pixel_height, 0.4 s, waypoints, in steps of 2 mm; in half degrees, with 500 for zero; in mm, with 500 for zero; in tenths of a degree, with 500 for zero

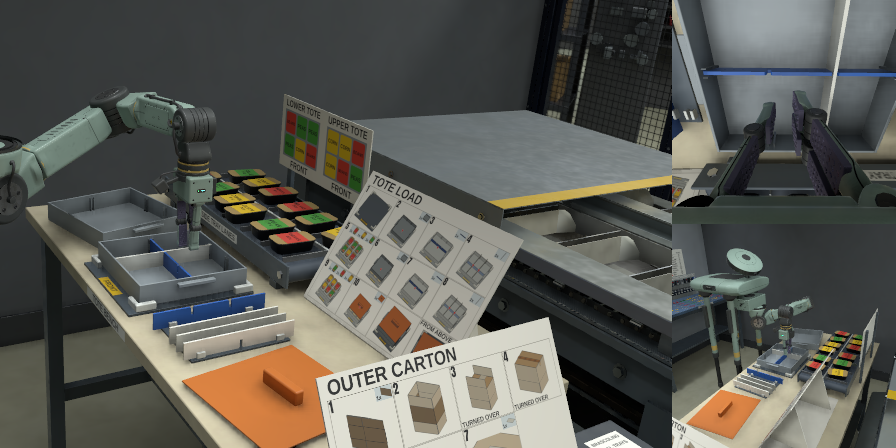R -248 635 1582, 0 100 0, -56 0 83, 18. Base. Camera 1549, 3 34 94, 100 -9 0

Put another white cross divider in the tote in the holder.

R223270455500500500500 B500500500
